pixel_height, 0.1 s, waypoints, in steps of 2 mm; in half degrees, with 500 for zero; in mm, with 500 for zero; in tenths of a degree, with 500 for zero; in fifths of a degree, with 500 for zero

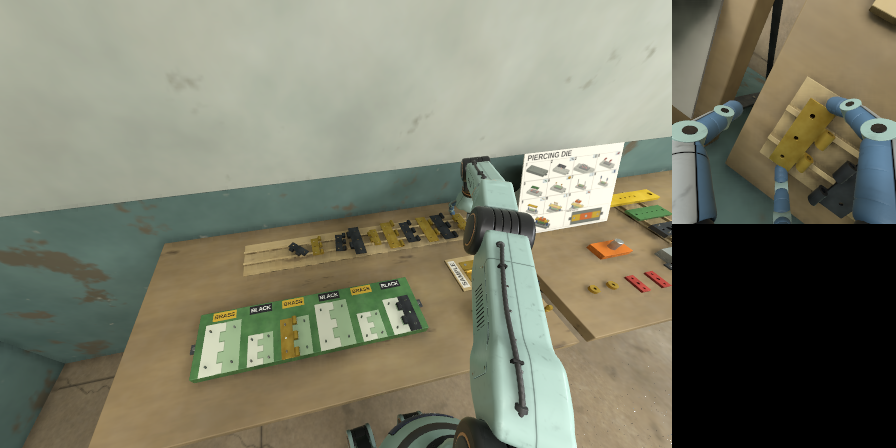R 509 657 660, 30 95 6, -93 31 -19, 107, tips 0 -60 148, 56 28 147, -55 27 147. Base. Head -12 46. Camera 1538, 0 72 70, 100 0 0

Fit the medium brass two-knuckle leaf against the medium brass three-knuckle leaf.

R467219441500501500485t500501500i485496501m515496501 B499500500 E500500
